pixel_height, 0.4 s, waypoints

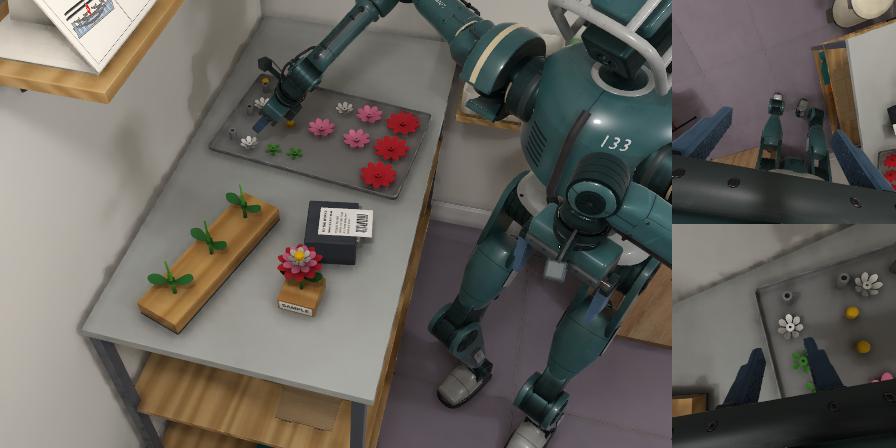R -176 1083 1245, -51 83 24, 43 0 90, 44. L 307 797 561, 0 100 0, -69 0 73, 110. Base. Camera 1197, 0 76 65, 100 0 0

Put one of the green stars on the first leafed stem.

R271134053500498500500 L554286400 B500500500
